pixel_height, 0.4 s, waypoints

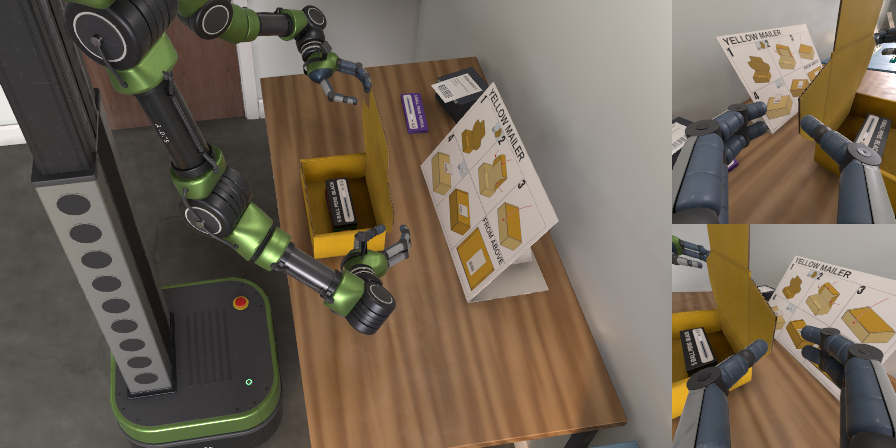R 119 1250 962, 50 17 85, 85 -27 -45, 34, tips 0 -26 145, 12 26 147, -12 26 147. L 60 1247 1389, 77 20 -61, -64 18 -75, 35, tips 0 26 146, 12 -26 147, -12 -25 147. Base. Camera 1445, 0 79 62, 100 0 0

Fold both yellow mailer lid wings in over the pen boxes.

R394230198504507511501t500499500i500500500m500500500 Lt500500500i500500500m500500500 B500500500
